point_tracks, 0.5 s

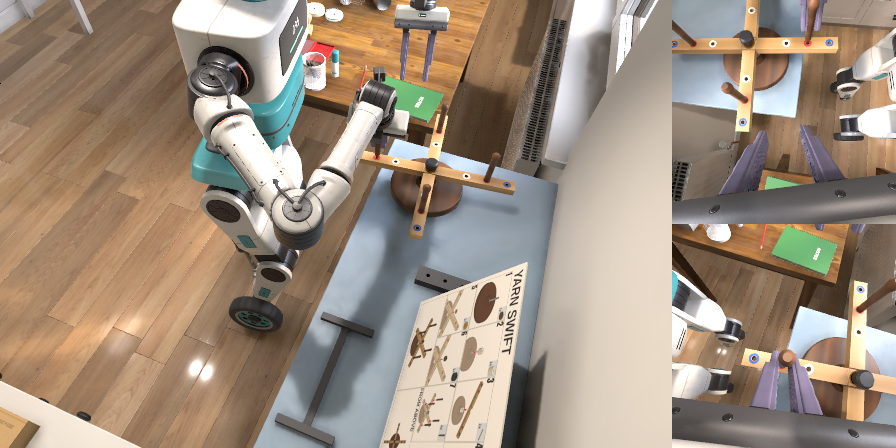R 105 -203 1182, 10 15 98, 98 18 -12, 13. L 206 -393 1263, -4 84 55, -99 -9 6, 48. Base. Camera 1810, 1 -58 -81
0: (377.2, 123.4, 1.064)
1: (371.0, 139.6, 1.184)
2: (384.4, 141.7, 1.180)
10: (419.1, 26.0, 1.197)
11: (400.1, 73.4, 1.265)
12: (425.8, 75.1, 1.261)
base: (0.000, 0.000, 0.000)

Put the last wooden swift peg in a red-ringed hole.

0: (376.9, 124.4, 1.067)
1: (373.4, 140.9, 1.186)
2: (381.5, 142.2, 1.183)
10: (419.1, 26.0, 1.197)
11: (400.0, 73.4, 1.265)
12: (425.7, 75.1, 1.261)
